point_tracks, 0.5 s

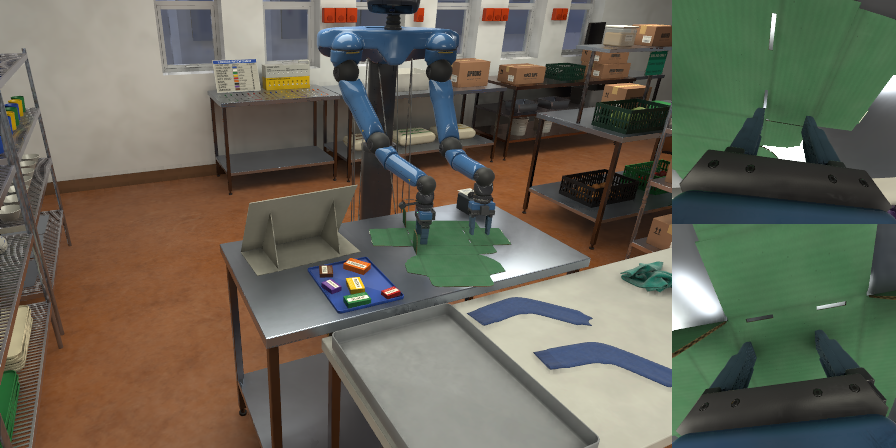R 349 50 2057, -2 91 42, -6 -42 90, 83. L 579 30 2029, -1 96 27, 100 0 5, 53. Base. Camera 927, 2 -91 -42
0: (423.0, 208.3, 2.007)
1: (423.0, 241.0, 2.011)
2: (417.7, 229.7, 2.104)
10: (481.1, 201.4, 1.997)
11: (487.4, 230.4, 2.031)
12: (469.5, 230.5, 2.027)
base: (0.000, 0.000, 0.000)

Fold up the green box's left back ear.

0: (422.6, 211.5, 2.011)
1: (422.6, 244.1, 2.015)
2: (417.5, 232.7, 2.108)
10: (502.0, 209.2, 1.964)
11: (503.1, 239.4, 1.982)
12: (497.8, 239.5, 1.981)
